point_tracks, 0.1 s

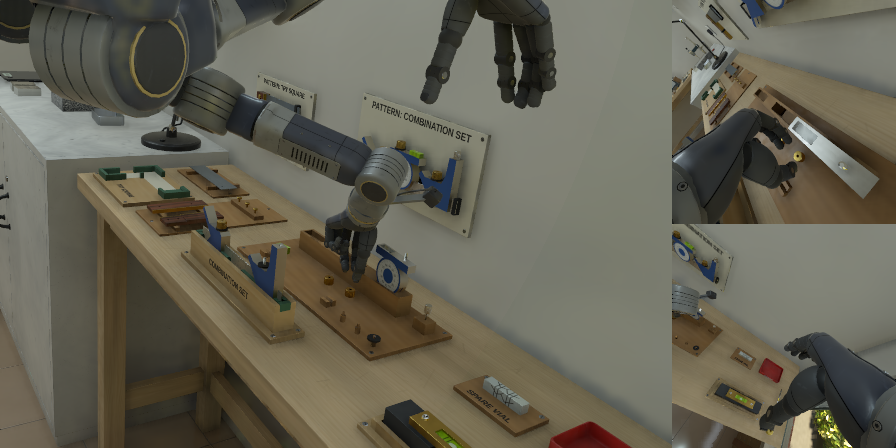R 139 -133 675, -12 93 34, 82 -10 56, 96, tips 15 -12 123, 21 106 124, 4 106 125, -13 107 122, -28 104 102. L 31 80 1187, -12 93 34, 24 36 -90, 26, tips 15 -26 124, 24 -68 126, 6 -67 125, -10 -40 66, -21 -39 60. Base. Camera 534, 12 -93 -34
0: (497.6, -35.7, 0.634)
1: (430.4, 90.6, 0.642)
2: (512.0, 91.8, 0.707)
3: (0.015, -0.012, 0.123)
4: (0.021, 0.106, 0.124)
5: (0.004, 0.106, 0.125)
6: (-0.013, 0.107, 0.122)
7: (-0.028, 0.104, 0.102)
10: (361.6, 204.6, 1.146)
11: (356.2, 274.1, 1.166)
12: (349.2, 263.0, 1.208)
13: (0.015, -0.026, 0.124)
14: (0.024, -0.068, 0.126)
15: (0.006, -0.067, 0.125)
16: (-0.010, -0.040, 0.066)
17: (-0.021, -0.039, 0.060)
base: (0.000, 0.000, 0.000)

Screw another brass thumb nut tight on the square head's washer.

0: (497.5, -35.7, 0.634)
1: (430.5, 90.6, 0.642)
2: (512.0, 91.9, 0.707)
10: (361.5, 206.6, 1.147)
11: (356.2, 276.0, 1.167)
12: (349.1, 264.8, 1.209)
13: (0.015, -0.027, 0.124)
14: (0.024, -0.068, 0.125)
15: (0.006, -0.068, 0.125)
